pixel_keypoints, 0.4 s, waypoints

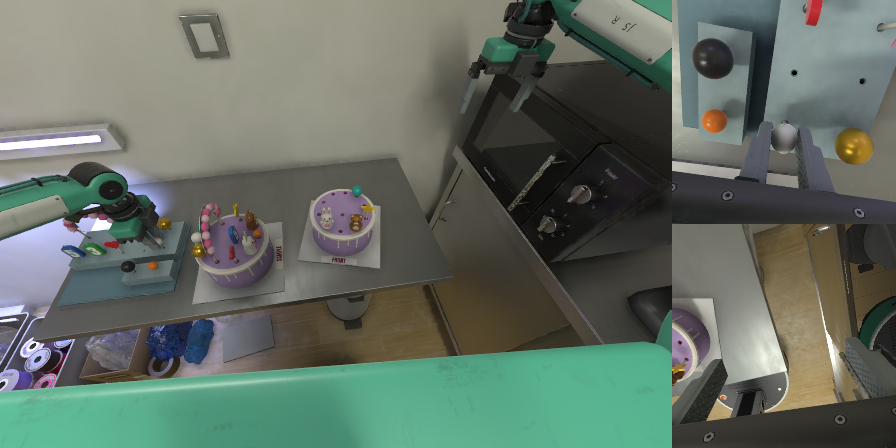R 337 -260 559, -1 61 79, 100 -5 5, 110. L -476 46 675, -1 61 79, -13 -79 60, 22. Base. Camera 633, 0 -61 -79

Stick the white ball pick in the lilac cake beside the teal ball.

R683226500623324500680321500 L285471470318510471314525477 B500500500
